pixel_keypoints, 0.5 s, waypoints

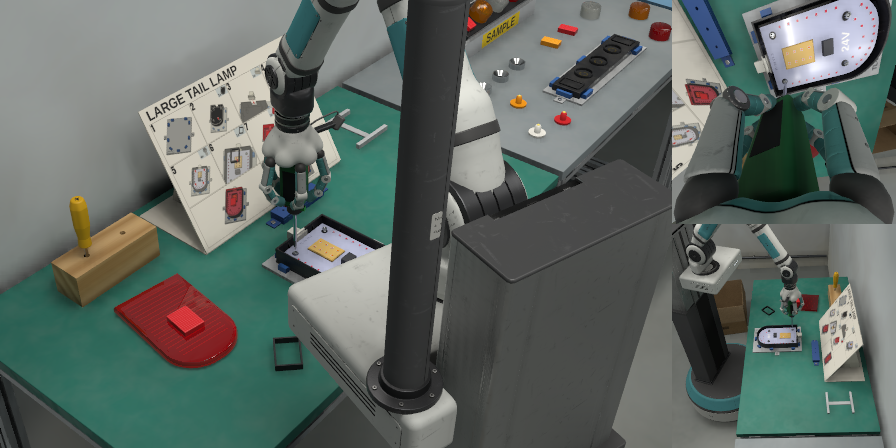R -77 -54 1633, -2 77 63, -30 60 -74, 38, tips 0 -28 146, 28 -7 145, 11 24 145, -16 22 145, -24 -8 146. Base. Camera 1140, 2 -79 -62

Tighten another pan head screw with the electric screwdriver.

R456369499461442496452463503t500523488i470511481m498472486r508473485l529508481
